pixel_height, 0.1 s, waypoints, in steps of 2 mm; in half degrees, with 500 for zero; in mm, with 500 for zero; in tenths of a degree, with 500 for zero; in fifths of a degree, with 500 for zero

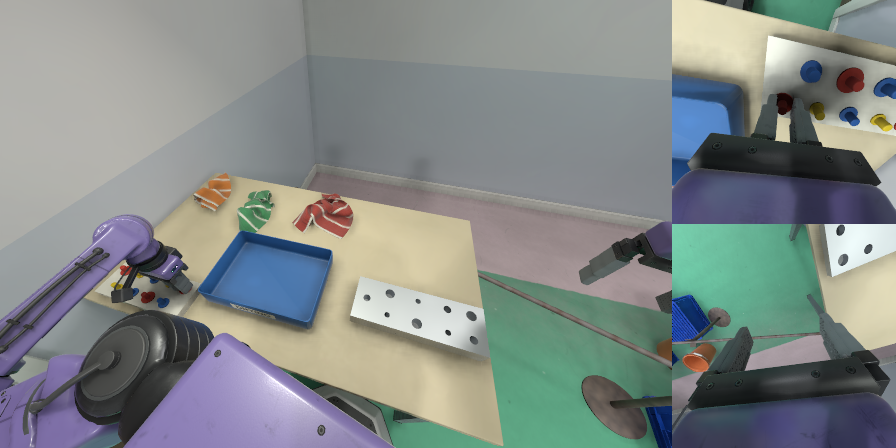R 485 349 170, 0 100 0, -88 0 47, 94. L -408 549 274, 0 100 0, -96 0 27, 21. Base. Head 28 48. Camera 1389, 0 74 67, 100 0 0

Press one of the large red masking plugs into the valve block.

R626287520 L182285418500500500500 B500500500
